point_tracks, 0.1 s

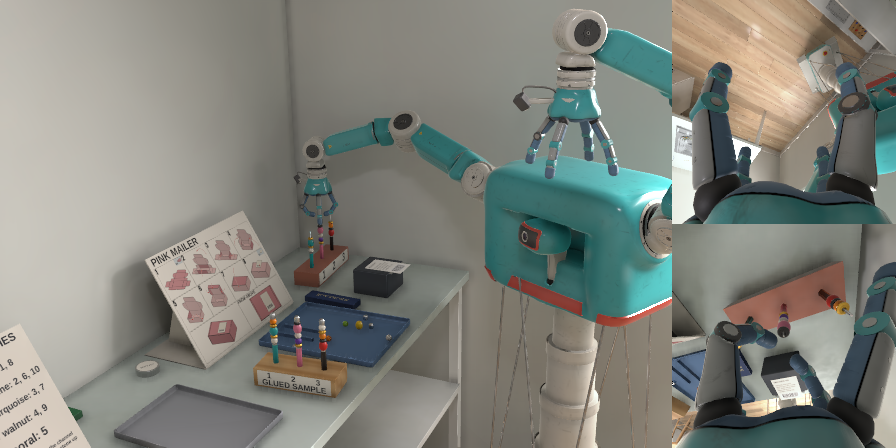R -51 -24 2347, 5 95 31, 100 -6 2, 24, tips 0 -19 111, 96 0 108, 0 19 111, -96 0 109. L 391 -101 1263, 3 95 31, -75 -18 64, 126, tips 0 73 123, 73 0 123, 0 -73 123, -73 0 123. Base. Camera 1713, -4 -95 -31
0: (316.4, 177.8, 2.309)
1: (311.5, 215.6, 2.346)
2: (325.7, 214.8, 2.347)
3: (0.000, -0.019, 0.111)
4: (0.096, 0.000, 0.108)
5: (0.000, 0.019, 0.111)
6: (-0.096, 0.000, 0.109)
10: (574.2, 89.8, 1.225)
11: (529.5, 156.5, 1.309)
12: (612.4, 168.2, 1.216)
13: (0.000, 0.073, 0.123)
14: (0.073, 0.000, 0.123)
15: (0.000, -0.073, 0.123)
16: (-0.073, 0.000, 0.123)
base: (0.000, 0.000, 0.000)

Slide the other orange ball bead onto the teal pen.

0: (316.0, 174.9, 2.306)
1: (311.2, 212.8, 2.343)
2: (325.4, 212.0, 2.344)
4: (0.096, 0.000, 0.109)
10: (573.9, 89.9, 1.225)
11: (529.2, 156.6, 1.309)
12: (612.1, 168.2, 1.216)
